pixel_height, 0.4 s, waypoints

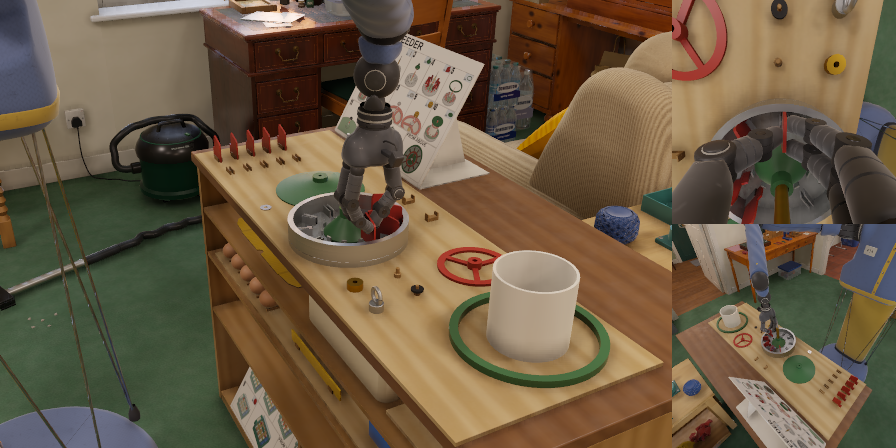R 56 619 1232, -3 100 -1, -90 -4 -43, 0, tips 0 -11 176, 15 10 178, -15 11 177. Base. Camera 706, 0 46 89, 100 1 0

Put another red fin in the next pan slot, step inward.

R368224073500500500501t500511495i500491496m500492497 B500500500
